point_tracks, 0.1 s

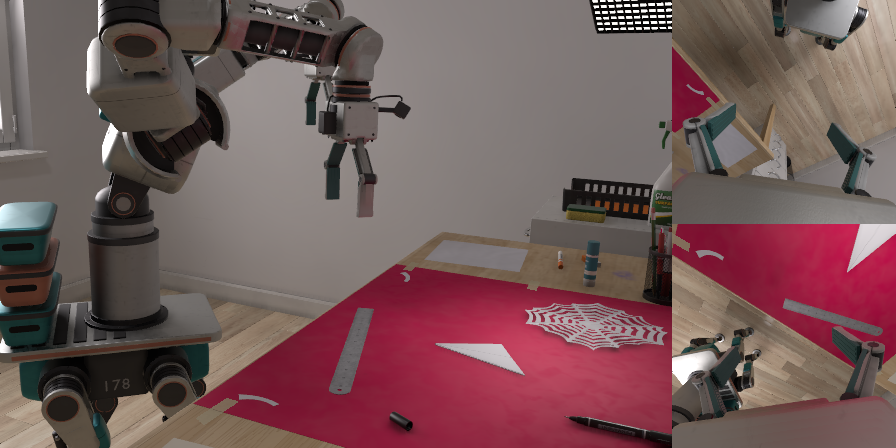R 19 -28 1107, -3 98 22, 34 22 -92, 144. L -37 -231 1562, -3 98 22, -34 -22 92, 144. Camera 396, 3 -98 -22
0: (348.9, 135.8, 1.081)
1: (330.5, 198.1, 1.182)
2: (364.6, 216.8, 1.032)
10: (320.8, 75.4, 1.536)
11: (309.1, 124.1, 1.637)
12: (330.7, 129.7, 1.487)

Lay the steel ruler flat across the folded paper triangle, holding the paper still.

0: (348.9, 135.8, 1.081)
1: (334.2, 200.1, 1.164)
2: (359.9, 214.2, 1.050)
10: (320.8, 75.4, 1.536)
11: (311.5, 124.7, 1.619)
12: (327.9, 128.9, 1.505)
